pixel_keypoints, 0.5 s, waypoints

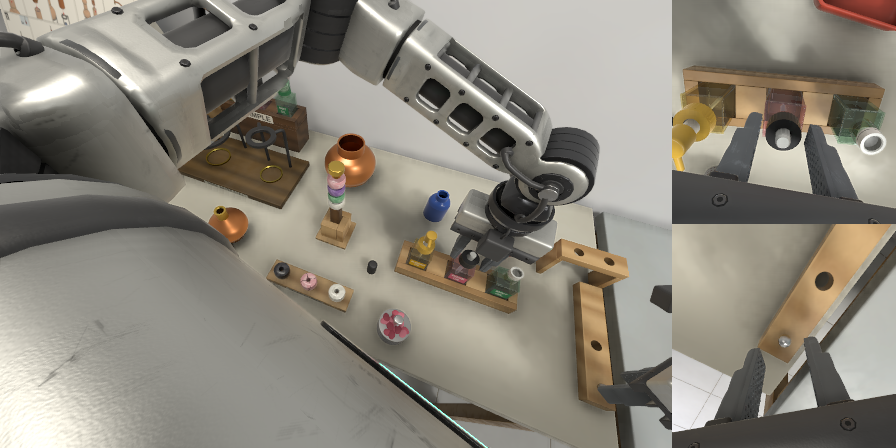R 397 225 381, 0 54 84, 92 -32 21, 35. L 224 55 456, 0 54 84, 87 42 -27, 38. Base. Head 37 57. Camera 502, 0 -54 -84

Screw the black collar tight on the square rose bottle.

R874733500770755500798728500 L671487500646536535620560465 B500500500
